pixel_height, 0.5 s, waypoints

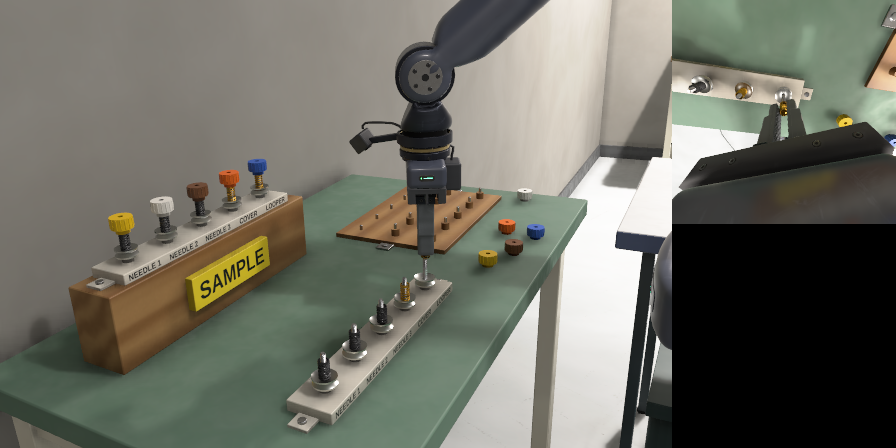R 102 329 803, 0 100 0, 9 0 100, 12. Base. Camera 410, -2 35 94, 100 5 0

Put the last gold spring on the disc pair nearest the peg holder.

R425252066500500500495 B500500500
